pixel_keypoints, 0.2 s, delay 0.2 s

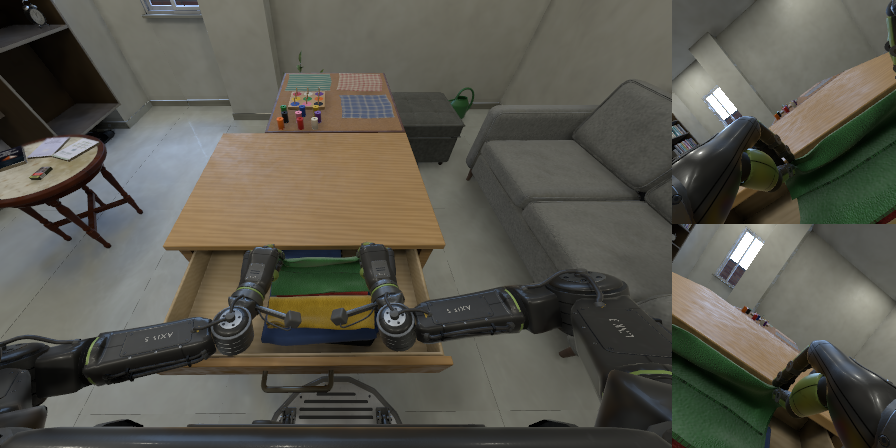R 68 86 639, -10 2 99, -7 -100 1, 0, tips 15 37 124, 22 51 126, 8 49 125, -12 47 122, -28 49 109. L -147 93 637, 7 3 100, -7 100 -3, 0, tips 16 -38 124, 21 -54 126, 3 -52 126, -12 -47 122, -28 -49 109. Base. Head 0 50. Camera 1332, 0 -64 -77

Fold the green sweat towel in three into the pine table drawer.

R538577478526565483526553481t504535482i496477489m497489494l500500500 L423581476441569481442557480t504464481i497524489m502510494r500500500l500500500 B500500500
